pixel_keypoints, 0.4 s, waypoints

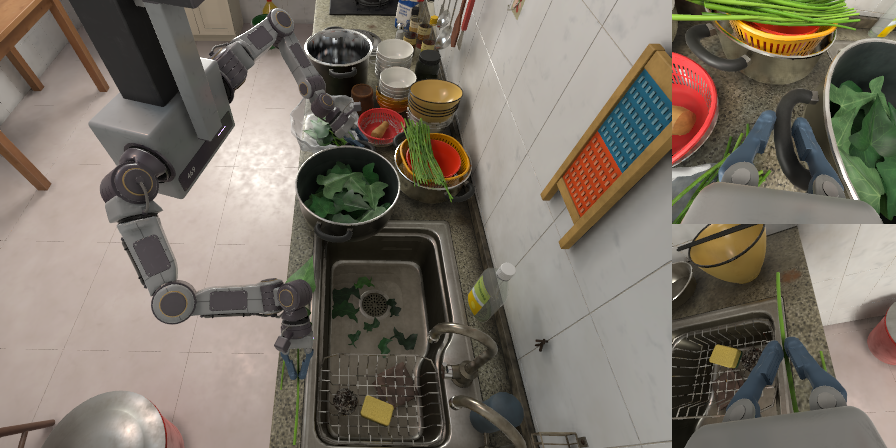R -86 337 832, 3 100 4, -100 4 -3, 3. L 87 -274 1243, 74 62 27, -44 74 -52, 18. Base. Camera 977, 0 -57 -82

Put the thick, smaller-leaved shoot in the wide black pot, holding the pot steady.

R459553510484620522473628513 L499341500522382502526374498 B500500500
